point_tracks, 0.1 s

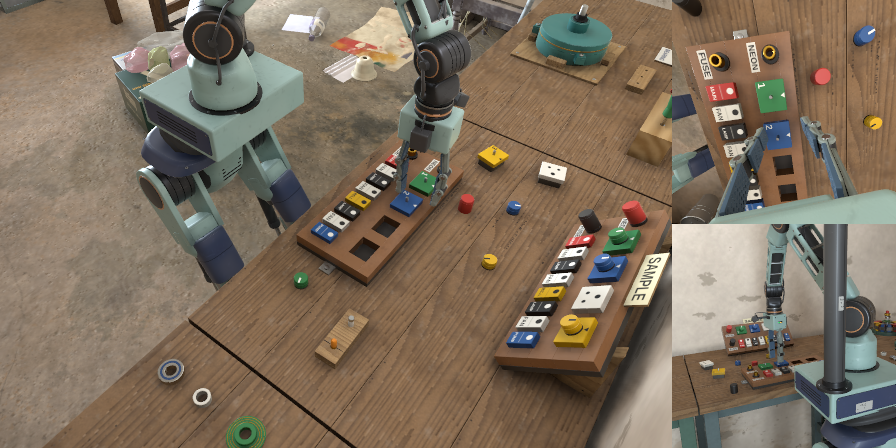R 161 -70 1025, -1 68 73, 87 37 -33, 60. Base. Camera 777, 2 -68 -74
0: (426.7, 137.8, 0.937)
1: (399.3, 180.0, 1.038)
2: (437.1, 194.4, 1.012)
base: (0.000, 0.000, 0.000)

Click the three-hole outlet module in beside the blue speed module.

0: (454.5, 128.4, 0.943)
1: (423.2, 174.7, 1.038)
2: (464.2, 181.5, 1.026)
